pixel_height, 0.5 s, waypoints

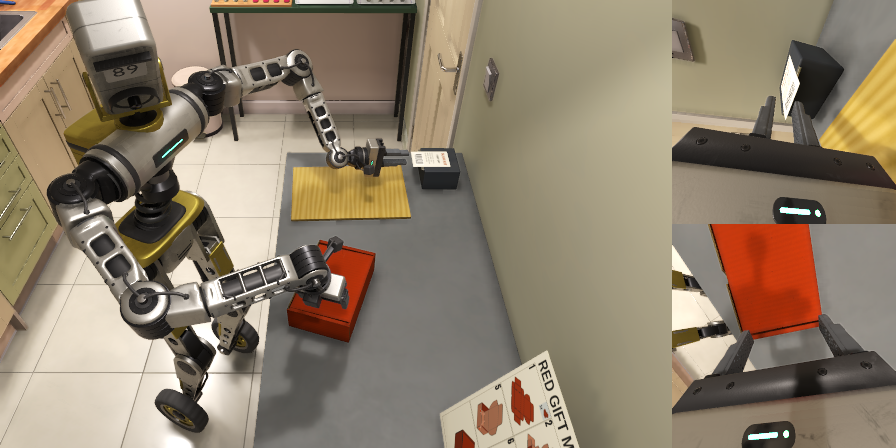R -28 914 665, 11 94 32, 95 -1 -31, 90. L 208 961 1227, 98 12 18, -12 99 -2, 24. Base. Camera 1053, 0 71 70, 100 0 0

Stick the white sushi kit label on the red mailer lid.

R323297139500500500500 L411158077502500486500 B500500500
